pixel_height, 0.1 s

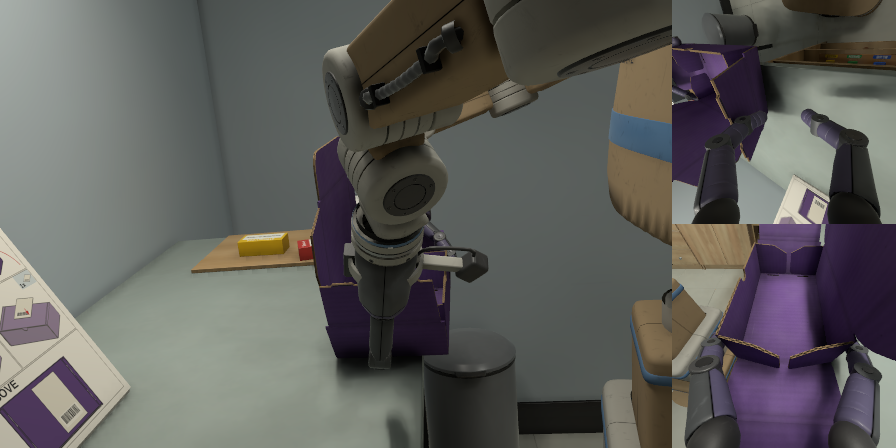R 67 300 909, -12 53 -84, -99 3 16, 126, tips 0 -76 146, 0 78 144. L 16 267 603, -7 82 57, -15 56 -81, 40, tips 0 28 146, 0 -28 146. Base. Camera 344, -3 24 97, 99 11 0

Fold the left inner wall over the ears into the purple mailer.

R402266044500500500497t500503501i500497501 L382302094505500499501i500500500
